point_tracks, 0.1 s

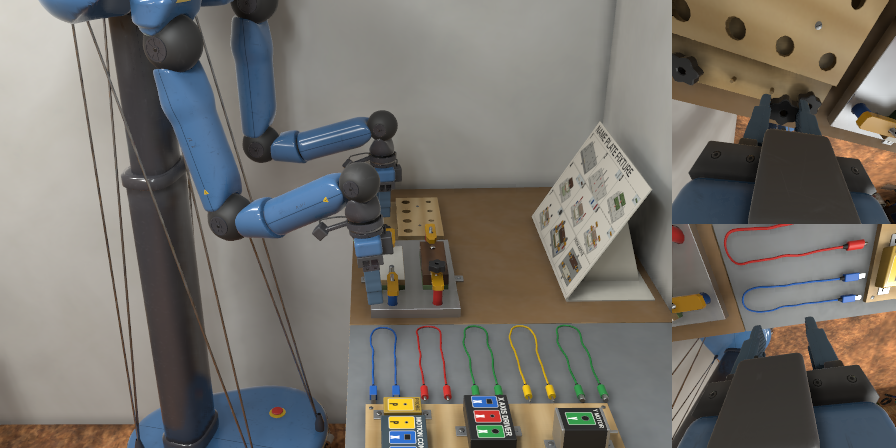R 74 128 1615, 14 92 37, 2 37 -93, 54. L 121 -39 2130, 4 90 43, 9 43 -90, 35. Base. Camera 964, -3 -90 -44
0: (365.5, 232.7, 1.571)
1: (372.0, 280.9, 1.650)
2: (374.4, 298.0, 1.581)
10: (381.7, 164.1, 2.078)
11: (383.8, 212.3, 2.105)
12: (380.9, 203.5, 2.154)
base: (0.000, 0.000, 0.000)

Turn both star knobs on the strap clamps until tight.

0: (374.4, 228.1, 1.587)
1: (375.4, 277.6, 1.662)
2: (387.1, 291.0, 1.603)
10: (383.1, 163.2, 2.046)
11: (387.2, 210.8, 2.080)
12: (380.2, 204.4, 2.116)
